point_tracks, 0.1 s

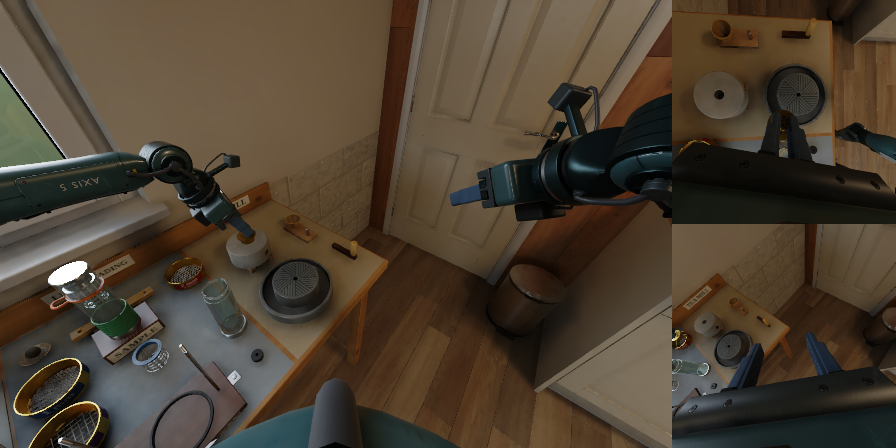R 224 -44 388, -14 6 99, 98 -12 15, 59. L -208 11 565, 35 54 76, 61 49 -62, 11. Base. Head 0 39. Camera 1417, 0 -78 -63
0: (554.3, 175.9, 0.269)
1: (453.9, 197.9, 0.382)
2: (498.9, 192.5, 0.394)
10: (205.5, 194.9, 0.473)
11: (247.1, 231.3, 0.555)
12: (242.0, 224.6, 0.575)
base: (0.000, 0.000, 0.000)
head: (-0.001, 0.682)

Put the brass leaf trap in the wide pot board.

0: (554.4, 175.9, 0.269)
1: (453.9, 197.9, 0.382)
2: (499.0, 192.5, 0.394)
10: (205.3, 195.0, 0.473)
11: (246.7, 231.0, 0.556)
12: (242.1, 224.9, 0.574)
base: (-0.004, 0.001, 0.016)
head: (0.000, 0.682)
